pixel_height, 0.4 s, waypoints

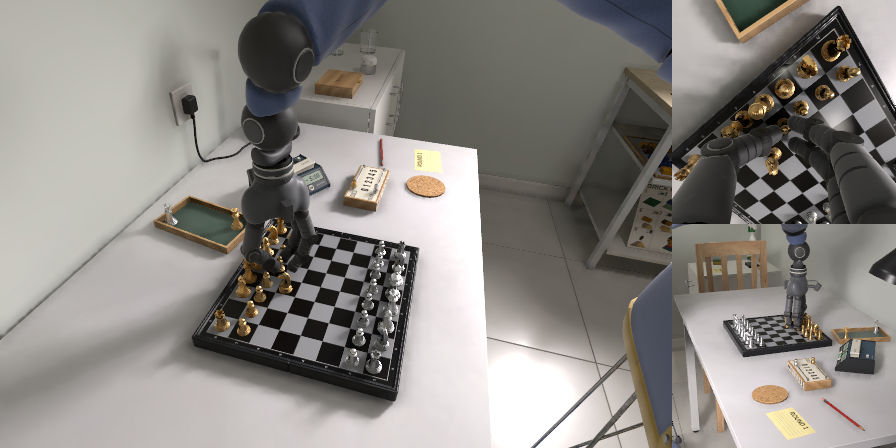R -81 485 506, 1 100 0, 84 -1 54, 6, tips 0 -14 176, 15 13 179, -15 17 178. Camera 532, 2 62 79, 100 -4 0

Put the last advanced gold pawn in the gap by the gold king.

R280260047500500500504t500497500i500502500m500500500
